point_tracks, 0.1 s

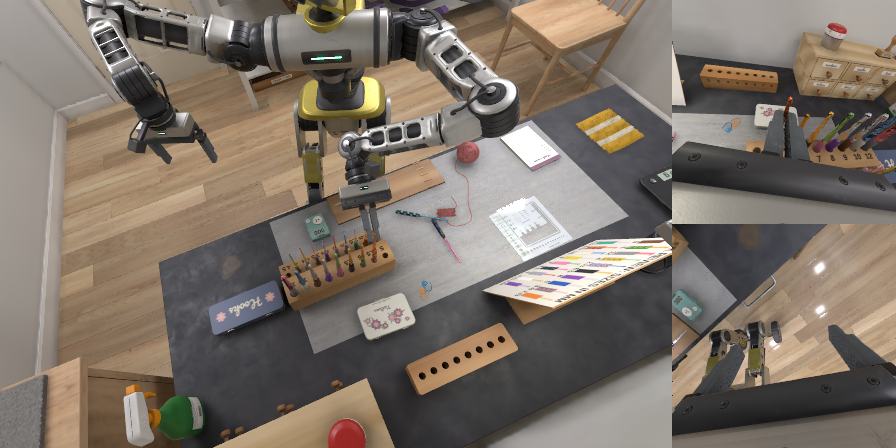R -359 -163 796, 10 48 87, -99 0 12, 110. L 83 28 722, 20 98 -10, -98 20 1, 4. Base. Camera 835, -10 -48 -87
0: (161.0, 119.4, 0.691)
1: (214.0, 155.8, 0.789)
2: (164.1, 156.9, 0.804)
10: (361.4, 183.4, 0.734)
11: (367.0, 236.5, 0.722)
12: (377.8, 234.4, 0.722)
base: (0.000, 0.000, 0.000)

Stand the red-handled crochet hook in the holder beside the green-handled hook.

0: (161.0, 119.3, 0.691)
1: (214.0, 155.8, 0.789)
2: (164.1, 156.8, 0.804)
10: (362.2, 187.8, 0.748)
11: (368.5, 239.7, 0.737)
12: (377.2, 238.0, 0.737)
